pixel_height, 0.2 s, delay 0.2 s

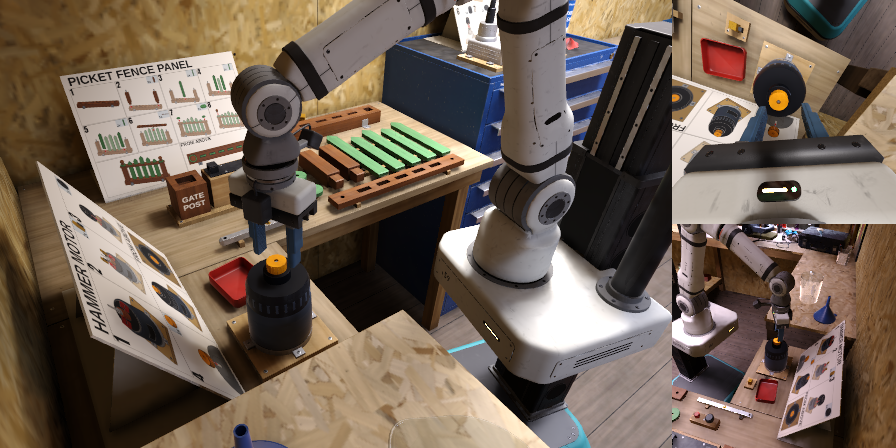R -77 420 514, 0 100 0, 88 0 -48, 49. Camera 614, 1 58 81, 100 -2 0

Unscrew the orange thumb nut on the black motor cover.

R275259168500503500489
